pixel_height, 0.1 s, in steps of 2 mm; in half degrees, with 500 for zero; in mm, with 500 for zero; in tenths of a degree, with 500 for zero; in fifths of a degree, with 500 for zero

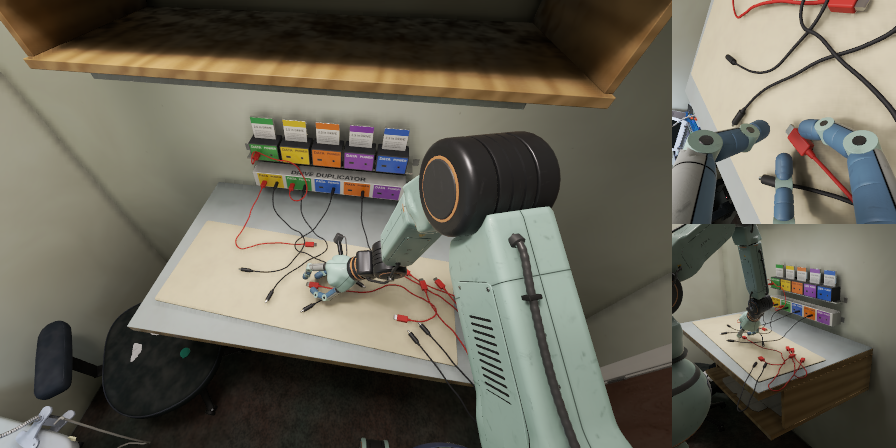R -63 693 378, -72 67 16, 66 74 -13, 33, tips 0 -24 147, 21 12 147, -21 12 147. Base. Head 8 50. Camera 1555, 0 77 64, 100 0 0

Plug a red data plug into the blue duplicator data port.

R314281429500502504492t500505498i494497497m506497497 B500500500
